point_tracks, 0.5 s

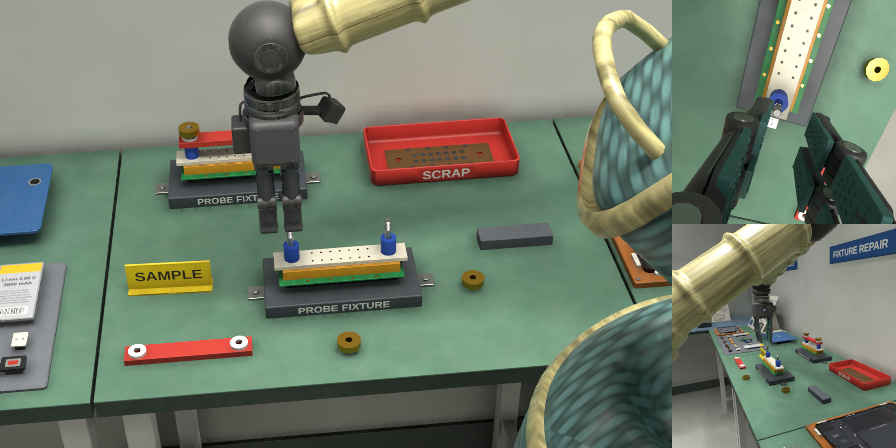R -69 -18 1370, 3 79 61, 8 60 -79, 29. Camera 963, -3 -79 -61
0: (273.0, 124.9, 1.297)
1: (278.1, 196.2, 1.390)
2: (279.8, 220.1, 1.351)

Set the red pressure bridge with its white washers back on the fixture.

0: (214.3, 190.2, 1.272)
1: (223.7, 257.1, 1.366)
2: (223.9, 285.8, 1.323)
